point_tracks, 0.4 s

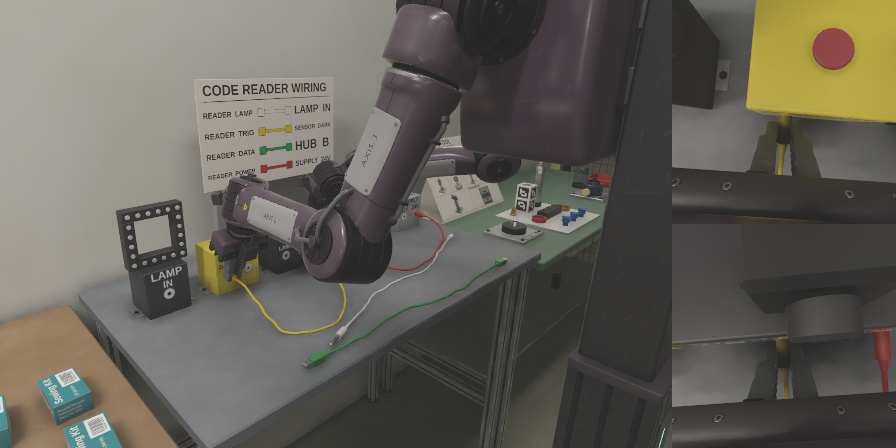R -72 62 1122, -28 77 58, 73 -22 65, 12. L -223 107 988, -28 76 58, 73 -22 65, 12. Base. Camera 476, 0 -95 -32
0: (318.7, 210.1, 1.053)
1: (300.8, 250.0, 1.112)
2: (310.9, 246.7, 1.132)
10: (241.1, 230.6, 0.919)
11: (238.3, 270.3, 0.999)
12: (225.3, 274.6, 0.978)
base: (0.000, 0.000, 0.000)

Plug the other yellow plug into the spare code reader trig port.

0: (317.5, 209.5, 1.056)
1: (296.3, 250.6, 1.107)
2: (313.4, 245.0, 1.142)
10: (240.5, 230.1, 0.922)
11: (242.2, 268.4, 1.008)
12: (220.3, 275.6, 0.973)
base: (-0.001, 0.000, 0.000)
